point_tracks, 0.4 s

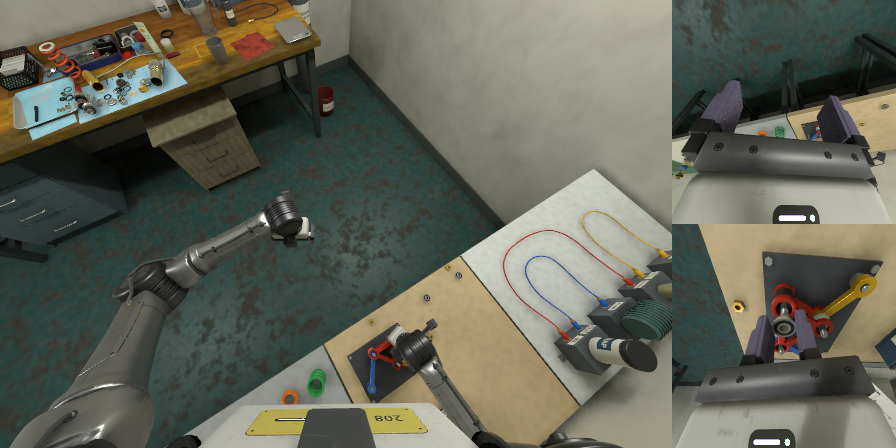R 204 386 736, 0 37 93, 70 66 -26, 28. L -124 43 694, 0 37 93, 100 -1 0, 94. Base. Camera 927, 0 -37 -93
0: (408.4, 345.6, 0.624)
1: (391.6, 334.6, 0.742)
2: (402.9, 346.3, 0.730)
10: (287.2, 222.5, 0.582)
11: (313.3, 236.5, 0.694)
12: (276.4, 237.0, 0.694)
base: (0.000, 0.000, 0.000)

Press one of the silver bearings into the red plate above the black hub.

0: (408.0, 345.2, 0.631)
1: (392.2, 335.2, 0.748)
2: (401.8, 345.1, 0.737)
10: (287.2, 222.5, 0.582)
11: (313.3, 236.6, 0.694)
12: (276.5, 237.0, 0.694)
